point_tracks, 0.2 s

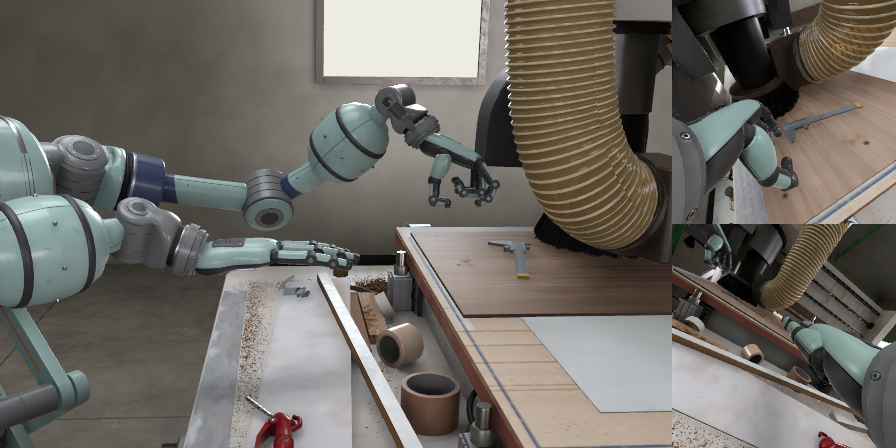R -59 109 974, 53 81 24, 85 -51 -13, 29, tips 55 104 74, 26 143 97, 4 153 102, -18 145 97. L 211 -24 1251, 3 100 -8, -100 4 9, 23, tips 17 -21 107, 17 -73 108, 6 -44 74, -10 -40 66. Camera 439, 1 -97 -24
0: (238.0, 232.1, 0.944)
1: (273.8, 316.5, 0.977)
2: (305.6, 297.8, 0.970)
3: (0.055, 0.104, 0.074)
4: (0.026, 0.143, 0.097)
5: (0.004, 0.153, 0.102)
6: (-0.018, 0.145, 0.097)
10: (458.5, 137.5, 1.260)
11: (448.9, 209.2, 1.253)
12: (474.9, 208.1, 1.249)
13: (0.017, -0.021, 0.107)
14: (0.017, -0.073, 0.108)
15: (0.006, -0.044, 0.074)
16: (-0.010, -0.040, 0.066)

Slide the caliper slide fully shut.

0: (238.1, 232.2, 0.944)
1: (274.0, 316.6, 0.977)
2: (305.6, 298.0, 0.970)
10: (457.6, 137.3, 1.262)
11: (447.5, 208.8, 1.255)
12: (473.4, 207.9, 1.251)
14: (0.017, -0.074, 0.108)
15: (0.007, -0.044, 0.074)
